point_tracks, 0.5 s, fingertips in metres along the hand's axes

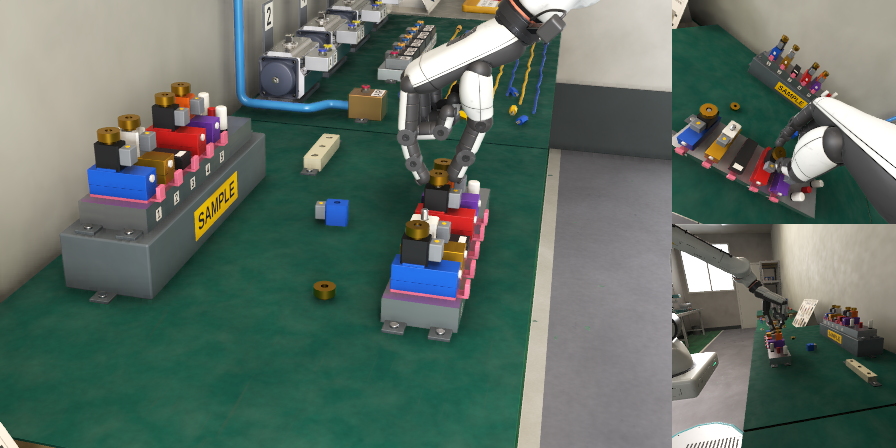R 131 -70 1113, -2 91 41, -97 -12 23, 6, tips 14 48 177, 30 86 179, 9 63 98, -14 59 88, -31 57 80. Base. Camera 517, 2 -91 -41
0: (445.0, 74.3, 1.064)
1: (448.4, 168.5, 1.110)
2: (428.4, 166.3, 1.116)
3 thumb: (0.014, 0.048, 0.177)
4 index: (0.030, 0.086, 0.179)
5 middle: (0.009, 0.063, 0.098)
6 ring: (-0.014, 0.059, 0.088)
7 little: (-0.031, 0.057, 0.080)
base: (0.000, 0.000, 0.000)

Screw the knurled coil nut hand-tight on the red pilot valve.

0: (445.3, 74.3, 1.064)
1: (450.3, 168.7, 1.109)
2: (427.3, 166.2, 1.116)
3 thumb: (0.021, 0.044, 0.176)
4 index: (0.022, 0.090, 0.178)
